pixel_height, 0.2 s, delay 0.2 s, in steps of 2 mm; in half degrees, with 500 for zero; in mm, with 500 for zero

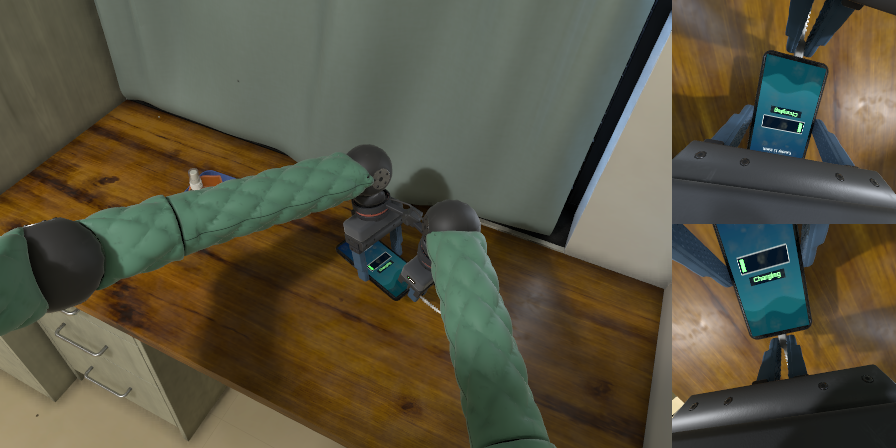R 159 839 601, -11 99 13, 73 0 68, 10. L 93 838 671, 17 97 -18, -73 0 -68, 82. Camera 1638, 1 74 68, 100 -1 0

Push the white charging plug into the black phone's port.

R417290400500500500520 L379260401500500500480
